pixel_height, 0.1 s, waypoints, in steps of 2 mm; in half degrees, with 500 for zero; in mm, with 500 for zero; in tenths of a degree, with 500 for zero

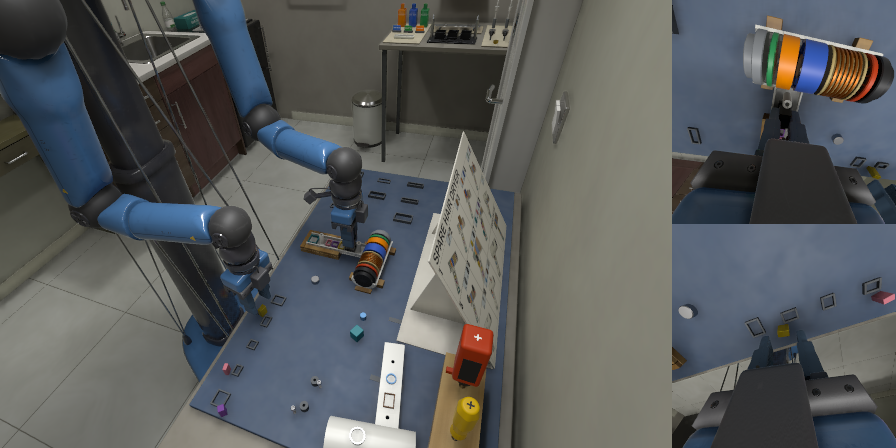R -225 664 489, 0 100 0, -52 0 -86, 36. L -16 663 663, 0 100 0, -36 0 -93, 15. Base. Camera 1566, -5 68 74, 100 8 0

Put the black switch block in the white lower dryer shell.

R256299451 L349240448500500500496 B501500500
